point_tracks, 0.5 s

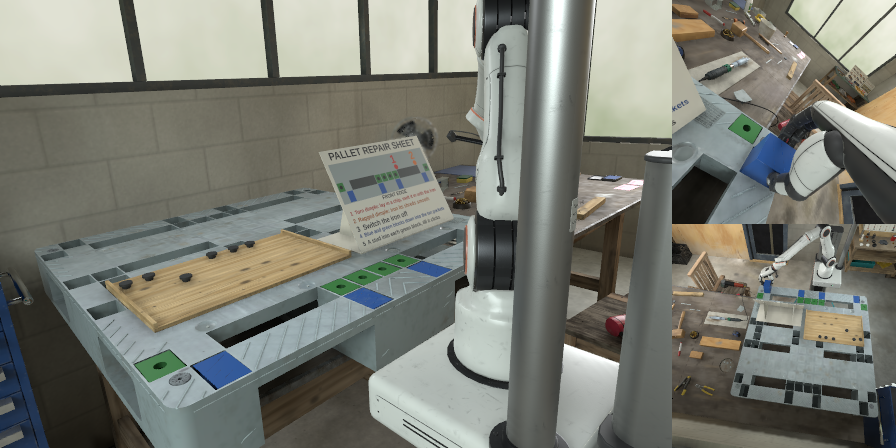R 476 -55 1269, 8 96 28, 74 -24 63, 54, tips 22 26 176, 34 102 178, 9 101 178, -14 61 79, -31 59 72. Base. Camera 1396, -6 -96 -28
0: (504.2, 161.4, 1.235)
1: (496.2, 206.4, 1.245)
2: (509.4, 200.8, 1.292)
3: (0.022, 0.026, 0.176)
4: (0.034, 0.102, 0.178)
5: (0.009, 0.101, 0.178)
6: (-0.014, 0.061, 0.079)
7: (-0.031, 0.059, 0.072)
base: (0.000, 0.000, 0.000)

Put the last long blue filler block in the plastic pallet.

0: (502.9, 184.0, 1.253)
1: (496.6, 227.6, 1.268)
2: (507.2, 222.3, 1.306)
3: (0.022, 0.033, 0.175)
4: (0.034, 0.099, 0.177)
5: (0.009, 0.098, 0.177)
6: (-0.015, 0.061, 0.080)
